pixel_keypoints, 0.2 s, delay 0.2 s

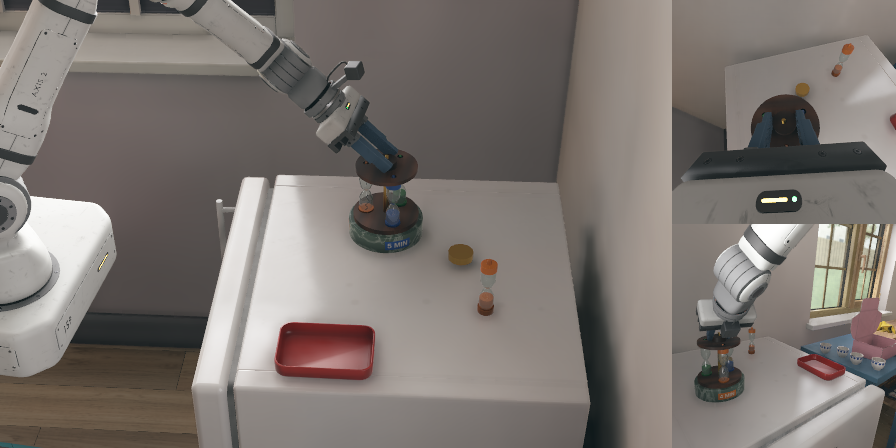R 82 -109 1833, 74 63 25, -24 59 -77, 33. Camera 1174, -2 -80 -60

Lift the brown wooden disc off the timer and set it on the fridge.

R495316495551378493547398498
